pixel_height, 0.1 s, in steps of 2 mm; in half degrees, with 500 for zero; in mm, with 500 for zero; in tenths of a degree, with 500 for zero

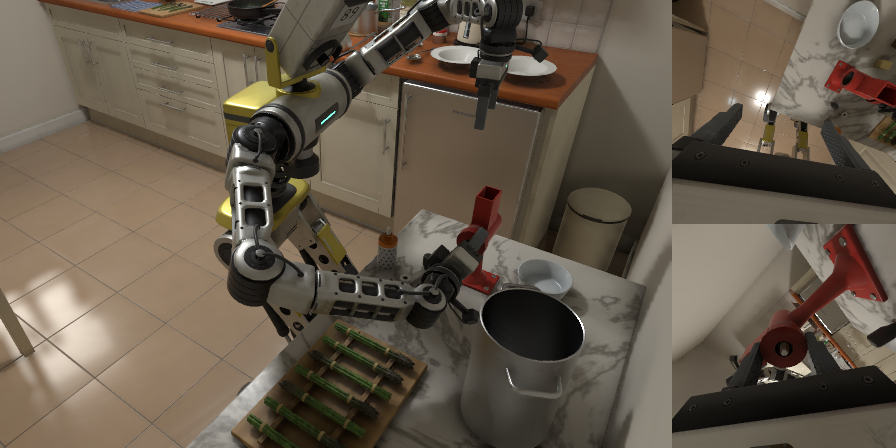R 260 604 775, 56 0 83, -41 87 28, 58. L 321 435 1020, 0 100 0, -42 0 -91, 110. Base. Camera 1539, -1 58 81, 100 1 0

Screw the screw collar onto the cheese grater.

R472240467503500503490 L485112552
